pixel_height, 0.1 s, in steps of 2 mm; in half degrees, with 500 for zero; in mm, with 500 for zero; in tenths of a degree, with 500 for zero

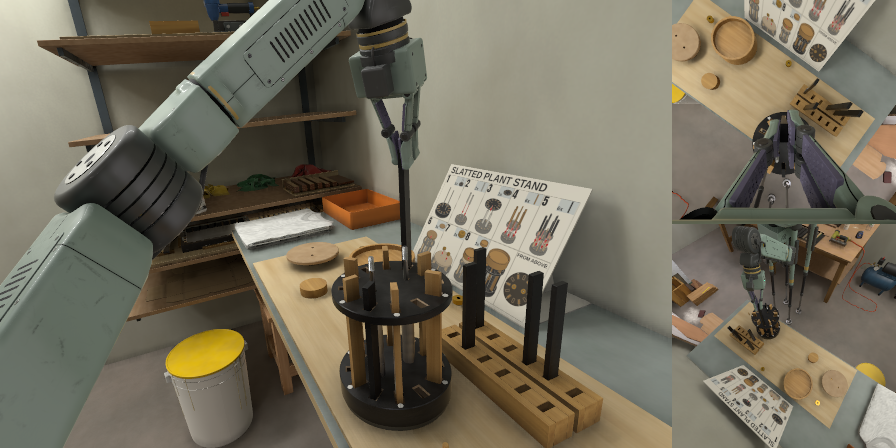R 92 82 566, 17 95 27, 85 0 -53, 8. Base. Camera 1272, -3 31 95, 100 9 0

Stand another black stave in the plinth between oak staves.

R402163586500500500492 B500500500
